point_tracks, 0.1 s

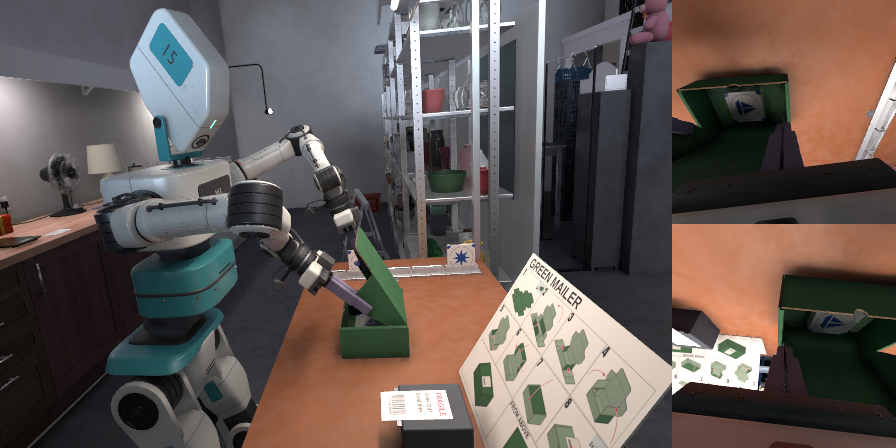R 69 195 1011, 80 60 6, 13 -27 95, 2. L 81 112 1204, 40 90 18, 2 -21 98, 2. Base. Camera 552, -8 -97 -23
0: (323.6, 276.0, 1.004)
1: (364.3, 308.4, 1.000)
2: (365.0, 304.1, 1.022)
10: (347.0, 224.5, 1.183)
11: (363.8, 262.0, 1.215)
12: (364.1, 264.3, 1.194)
base: (0.000, 0.000, 0.000)

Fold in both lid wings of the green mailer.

0: (319.9, 282.6, 1.008)
1: (362.9, 311.7, 1.004)
2: (363.4, 307.8, 1.023)
10: (341.0, 229.0, 1.188)
11: (361.1, 265.0, 1.218)
12: (361.3, 267.3, 1.197)
